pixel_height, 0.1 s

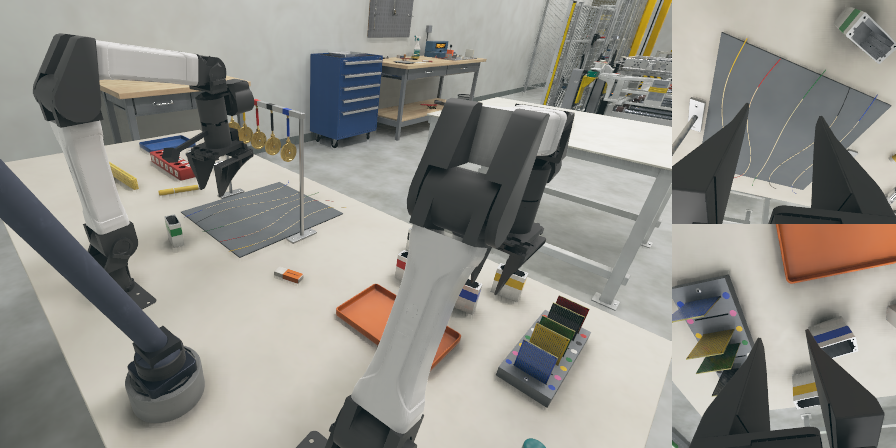R 259 372 499, 0 100 0, -71 0 71, 38. L -270 355 796, 6 100 7, -83 0 56, 60. Camera 498, 2 48 88, 100 -4 0

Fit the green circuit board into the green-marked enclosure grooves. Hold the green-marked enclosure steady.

R493283124499517504482 L206188141510486499493
